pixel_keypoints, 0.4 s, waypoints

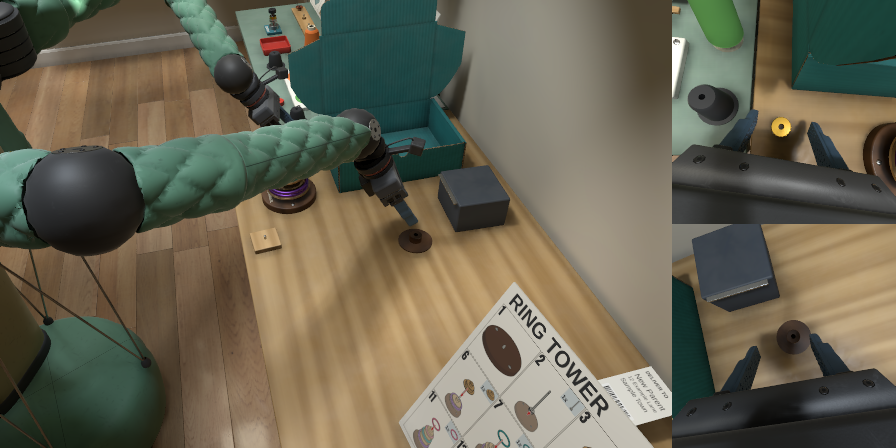R 138 -35 1107, 50 58 64, 15 67 -73, 70. L -110 -228 1403, 60 55 57, 8 67 -73, 70. Base. Camera 816, -2 -74 -68

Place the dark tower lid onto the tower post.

R554448516575482514586526515 L423315500 B500500500
